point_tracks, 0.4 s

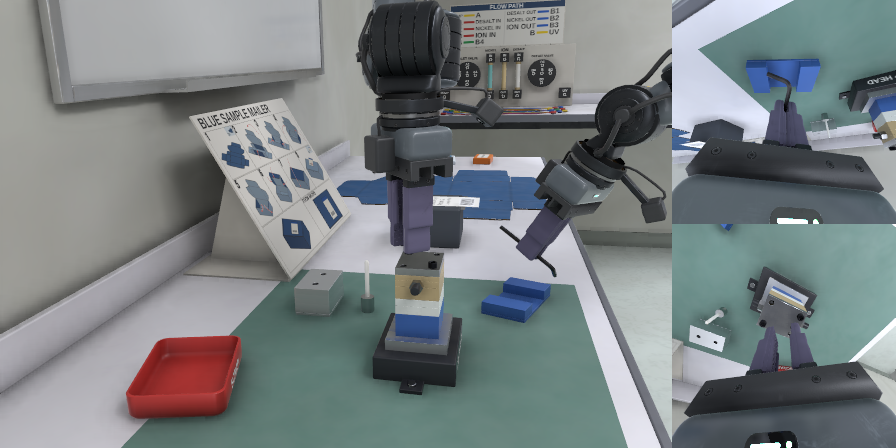R 81 15 652, 4 96 27, 37 24 -90, 21. L 266 31 805, -41 77 49, -70 8 -71, 4. Camera 340, -4 -96 -27
0: (408.3, 126.6, 0.620)
1: (400.2, 231.7, 0.670)
2: (417.9, 241.2, 0.634)
10: (585.3, 174.6, 0.746)
11: (526.4, 246.9, 0.796)
12: (534.8, 245.0, 0.813)

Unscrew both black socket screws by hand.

0: (408.0, 126.4, 0.620)
1: (399.9, 231.5, 0.670)
2: (417.6, 241.0, 0.634)
10: (587.1, 176.2, 0.745)
11: (533.1, 250.5, 0.798)
12: (531.5, 242.8, 0.815)
